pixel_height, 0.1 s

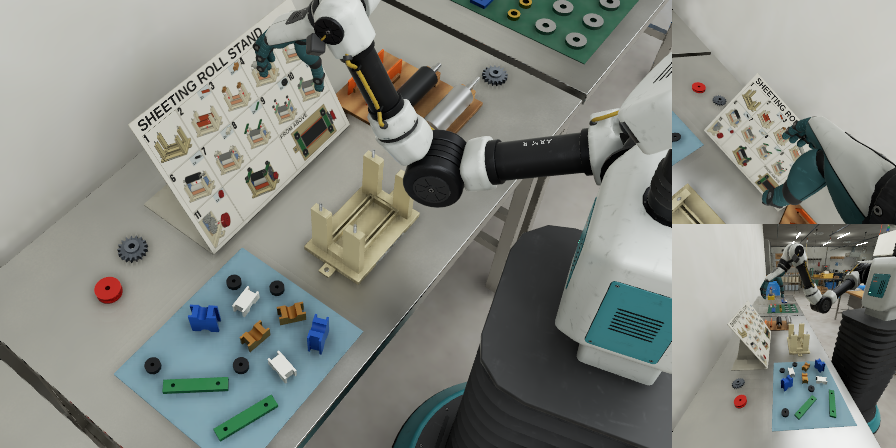R -76 900 925, 0 100 0, -92 0 39, 83, tips 15 -2 124, 21 94 125, 4 97 125, -12 97 122, -28 98 106. Base. Camera 1233, 0 82 57, 100 0 0

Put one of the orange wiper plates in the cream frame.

R299068311501503503479t500513500i500488500m500488500r500488500l501489503 B500500500
